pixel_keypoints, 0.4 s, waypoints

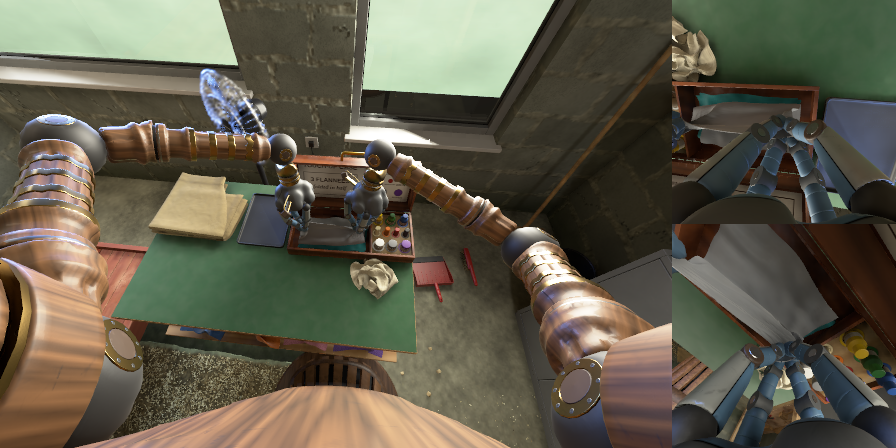R 79 9 891, -13 68 72, 99 14 5, 0, tips 0 -8 180, 10 0 181, 0 11 184, -10 2 183. L -115 0 896, 11 71 69, -75 52 -41, 0, tips 0 11 181, 11 4 184, -1 -7 182, -12 1 182. Camera 1708, 0 -53 -85

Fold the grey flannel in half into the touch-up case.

R528462518519497524525498523t500527481i461500470m500454467r544498468 L460455519465496523469491522t500470480i455496467m501544469r542499469
